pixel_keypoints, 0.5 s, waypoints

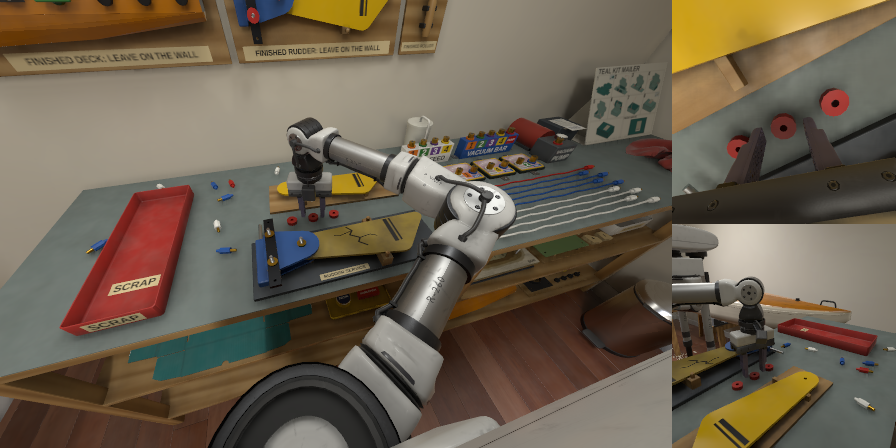R -66 -34 660, 0 71 71, 100 2 -2, 44. Base. Camera 474, 0 -71 -71

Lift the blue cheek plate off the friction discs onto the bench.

R464396340453449404486475319 B500500500
